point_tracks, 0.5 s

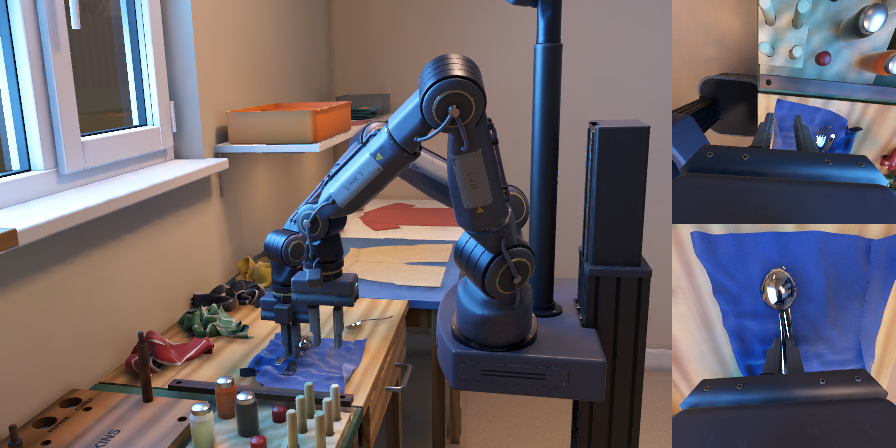R -91 265 1382, 4 97 23, 95 3 -30, 7. L -15 207 1185, 4 97 23, -97 -2 25, 28. Base. Camera 1353, -4 -97 -23
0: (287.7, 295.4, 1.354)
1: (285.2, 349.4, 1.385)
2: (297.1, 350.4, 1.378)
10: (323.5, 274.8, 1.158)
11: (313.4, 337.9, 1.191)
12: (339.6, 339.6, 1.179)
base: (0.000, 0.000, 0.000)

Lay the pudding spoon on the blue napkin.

0: (288.0, 295.0, 1.353)
1: (282.4, 348.7, 1.386)
2: (299.7, 350.4, 1.375)
